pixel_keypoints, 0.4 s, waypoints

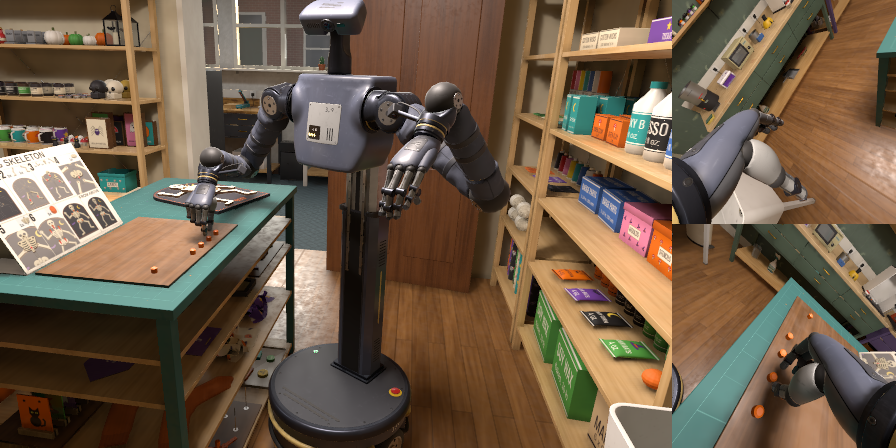R -388 16 1430, -3 95 32, -13 31 -94, 12, tips 15 28 125, 15 66 125, 6 43 74, -9 40 66, -21 39 59. L 129 -37 932, -3 95 32, 64 -23 74, 96, tips 15 12 123, 21 -106 124, 4 -106 125, -13 -107 122, -28 -104 102. Base. Camera 1382, 3 -95 -32

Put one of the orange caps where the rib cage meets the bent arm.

R370460505373515502370518508i500500500m500500500r500500500l500500500 L569379499 B500500500
